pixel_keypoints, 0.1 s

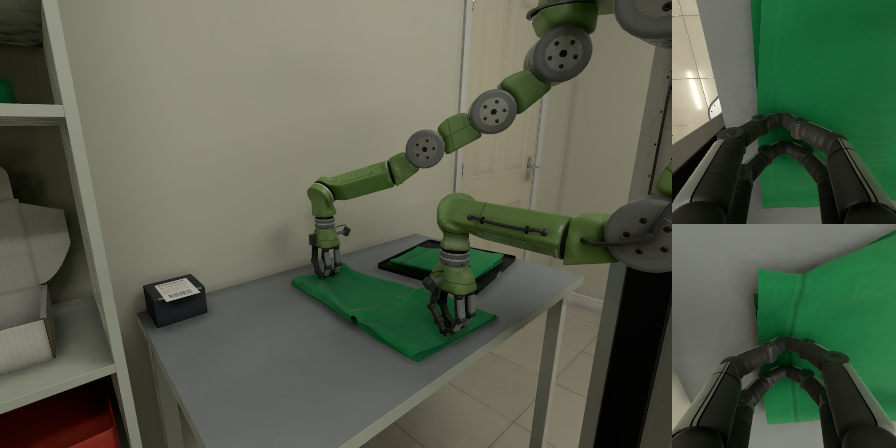R -29 153 1087, 3 97 24, 58 18 -79, 0, tips 19 -3 146, 18 6 146, -18 7 145, -18 -3 145. L 251 226 782, 2 97 25, -57 -19 80, 0, tips 18 3 146, 18 -7 146, -18 -3 146, -18 7 146. Base. Camera 1232, -2 -97 -24

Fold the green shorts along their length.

R488518501488572501491575501t500523485i500465475m500467478r500532476 L616578499608650502617658495t500476485i500535477m500534477r500466477 B500500500
